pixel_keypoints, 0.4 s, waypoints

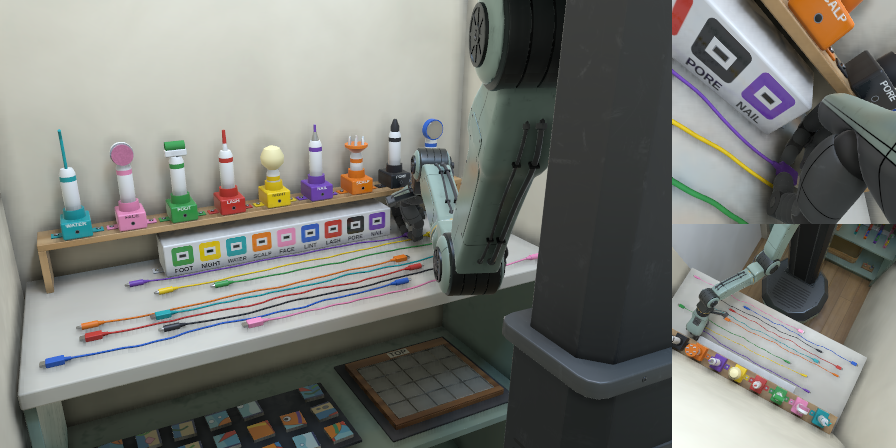R 180 30 1443, 18 86 48, -34 -41 85, 4, tips 21 38 128, 24 69 131, 8 53 84, -14 49 75. Base. Camera 533, -2 -94 -35

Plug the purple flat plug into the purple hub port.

R567443494575510496572506492t504524489i504478487m500500493r500501495
